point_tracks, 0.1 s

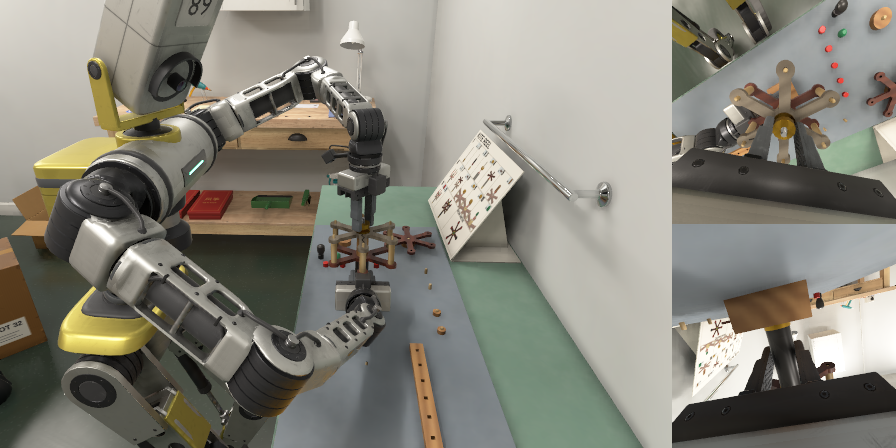R 58 118 985, 3 -31 95, -100 -2 3, 29. L 57 -3 926, 0 90 44, 70 -31 64, 29. Base. Camera 1386, 0 -90 -44
0: (361.9, 300.4, 0.871)
1: (371.4, 275.3, 0.984)
2: (349.8, 274.9, 0.985)
10: (363.7, 167.8, 0.873)
11: (369.4, 217.9, 0.941)
12: (354.2, 225.1, 0.910)
base: (0.000, 0.000, 0.000)

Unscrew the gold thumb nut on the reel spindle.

0: (362.0, 300.4, 0.871)
1: (365.1, 275.2, 0.984)
2: (356.2, 275.0, 0.985)
10: (363.9, 167.6, 0.874)
11: (363.3, 219.3, 0.935)
12: (361.0, 223.2, 0.918)
